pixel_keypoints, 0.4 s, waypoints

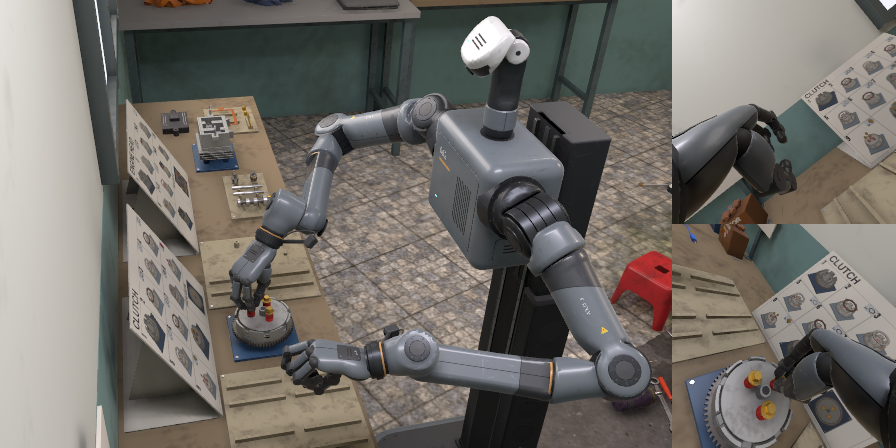R -183 174 1640, -7 85 52, -68 34 -65, 3, tips 17 38 124, 24 55 125, 6 59 126, -14 43 58. L -71 276 1308, -68 63 37, 73 54 42, 13, tips 17 -26 108, 26 -67 110, 6 -44 75, -13 -40 67. Base. Camera 1154, 4 -83 -55

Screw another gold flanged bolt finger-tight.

R417553497419619495412618504t502519493i499489496m500486494r500500500 L506674499465738499453727501t500500500i500500500m500500500r500500499 B500500500
